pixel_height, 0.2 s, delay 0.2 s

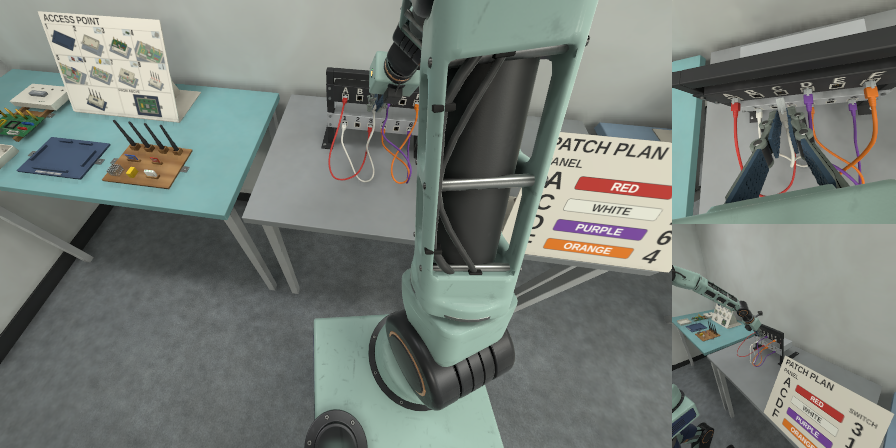R 106 440 648, -11 83 55, 99 11 4, 12. Base. Camera 640, 0 85 53, 100 0 0

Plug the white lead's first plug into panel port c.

R374103198499503493488
